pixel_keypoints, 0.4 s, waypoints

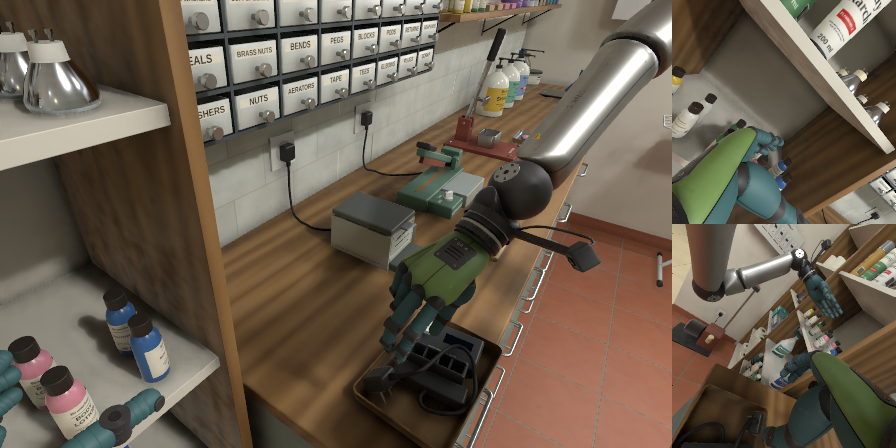R 103 143 486, -28 85 45, -73 11 -67, 69, tips 15 5 124, 23 89 126, 6 89 125, -10 40 66, -21 39 59. L -181 111 259, 22 -42 88, 98 12 -18, 96, tips 15 12 123, 21 -106 124, 4 -106 125, -13 -107 122, -28 -104 102. Camera 518, 3 -85 -53

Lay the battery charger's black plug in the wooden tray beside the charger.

R652508442631615471577655426t500483499i500516499m500517500l500500500
